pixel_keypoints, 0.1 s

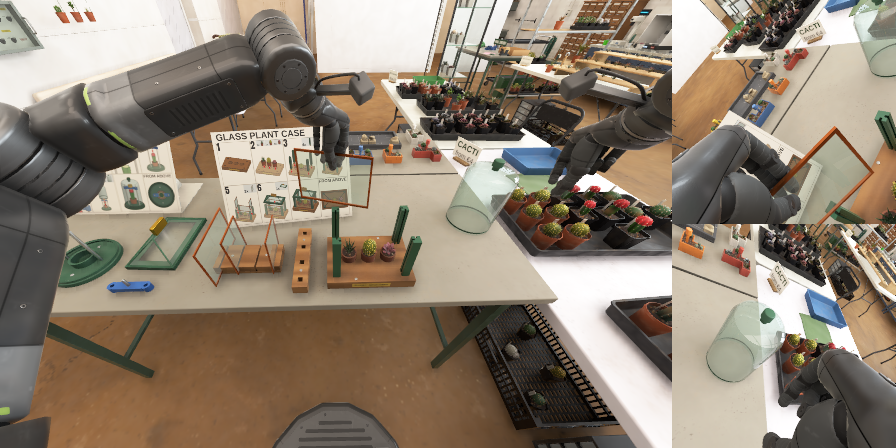R 413 -76 419, 0 72 70, 47 -61 63, 16, tips 15 25 124, 15 69 126, 6 43 74, -10 40 66, -22 39 60. L -3 -130 473, 1 69 72, -46 65 -61, 0, tips 16 -39 124, 21 -54 125, 4 -51 126, -13 -48 122, -28 -49 109. Base. Head -1 40. Camera 536, 0 -72 -69

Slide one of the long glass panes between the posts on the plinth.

R772338501719446496717430504t500500500i500499500m500500500r500500500l500500500 L524311510519406510522399511t501490497i499506498m500503498r501502500 E500500
